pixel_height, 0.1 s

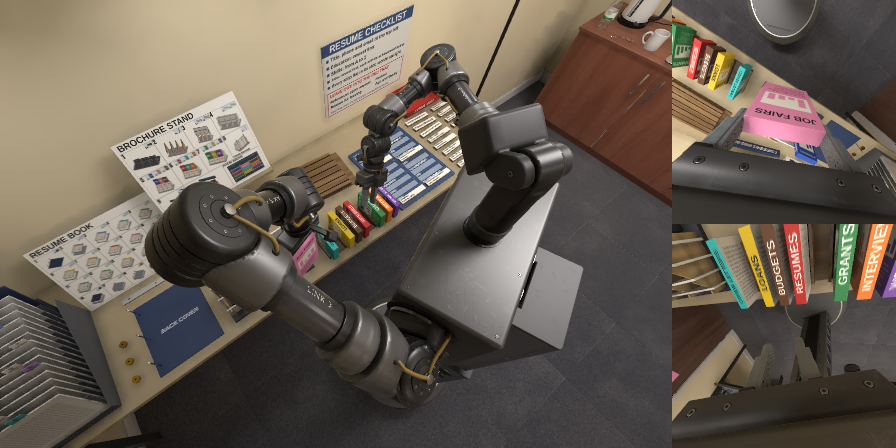R 89 931 607, -7 89 -44, 76 34 56, 30. L -117 760 357, -7 100 5, -55 0 -83, 94. Base. Camera 1184, -3 87 49, 100 3 0

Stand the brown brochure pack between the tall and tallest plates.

R361206213517501497500 L296245423500461500490 B500500500
